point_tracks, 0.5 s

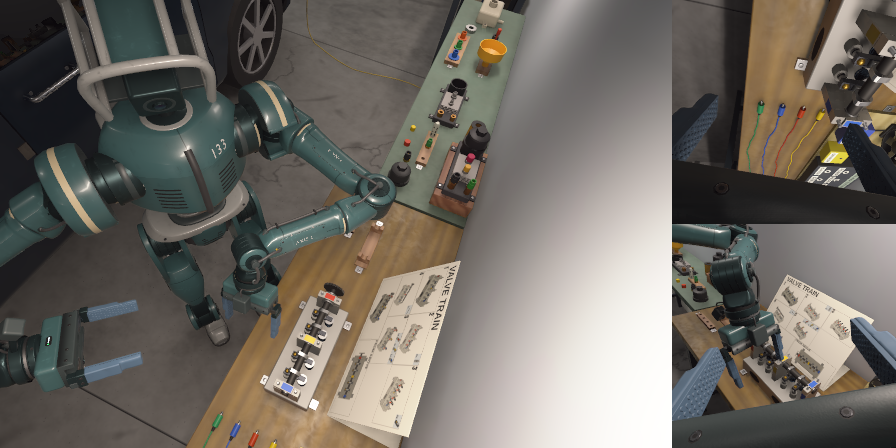R -336 177 626, 89 -17 41, 44 52 -73, 110. L -194 226 876, -11 82 57, 92 29 -25, 109. Base. Camera 1903, 9 -53 -84
0: (42.1, 353.5, 0.576)
1: (128.8, 303.7, 0.673)
2: (132.6, 361.6, 0.578)
10: (249.4, 283.3, 0.807)
11: (275.3, 331.5, 0.860)
12: (226.6, 311.3, 0.892)
base: (0.000, 0.000, 0.000)

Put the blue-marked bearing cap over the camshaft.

done
